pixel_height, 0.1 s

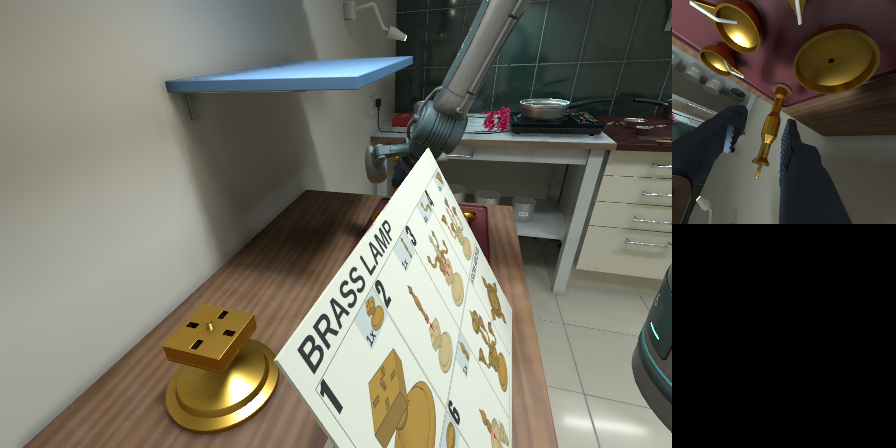R 136 308 825, -15 66 74, -98 1 -21, 46. Base. Camera 412, -2 45 89, 100 5 0

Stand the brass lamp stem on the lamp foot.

R396182093502502500500 B500500500
